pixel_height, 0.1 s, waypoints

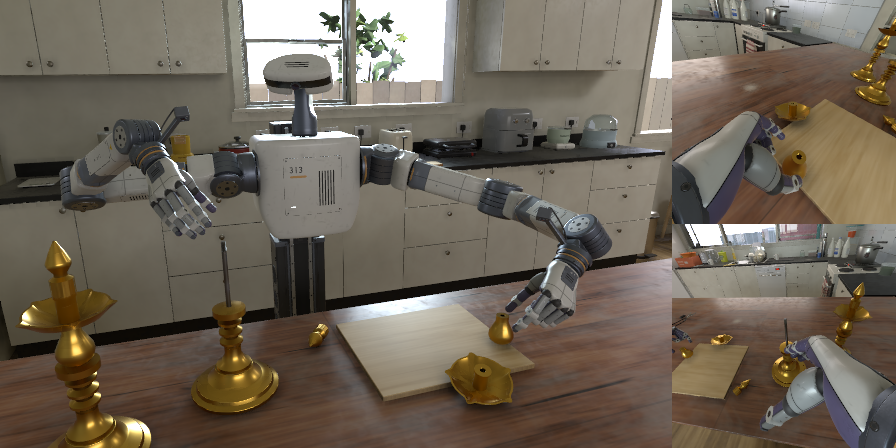R -248 236 862, 63 77 8, 13 0 -99, 96, tips 15 -12 123, 21 106 124, 4 106 125, -13 107 122, -28 104 102. L 339 435 820, -67 73 12, 18 0 98, 41, tips 15 -8 125, 15 -85 126, 6 -43 75, -10 -40 66, -21 -39 60. Base. Camera 505, 0 29 96, 100 2 0

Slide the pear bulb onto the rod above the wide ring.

R206214269499500501500t500500500 L521317065501501500501t500500500i500500500m500500500r500500501l501500500 B500499500
